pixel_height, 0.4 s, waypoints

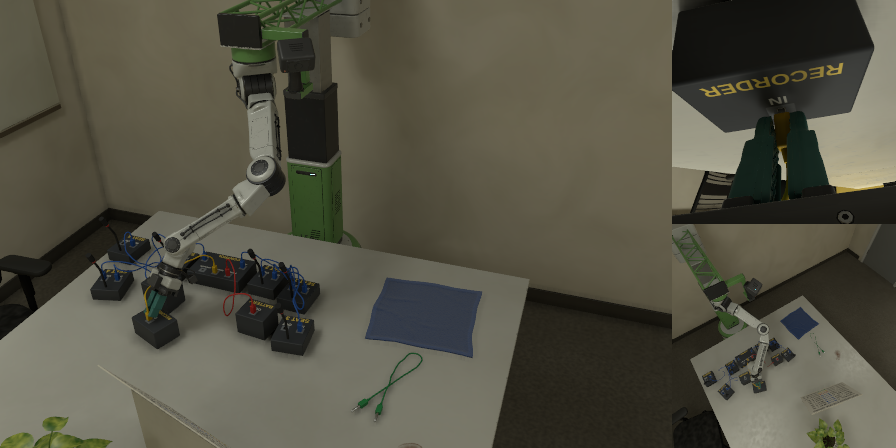R -595 1220 1548, -42 77 -48, 75 0 -67, 12. Base. Camera 1314, -2 51 86, 100 3 0

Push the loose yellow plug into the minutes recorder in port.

R151312087501500500488 B500500500
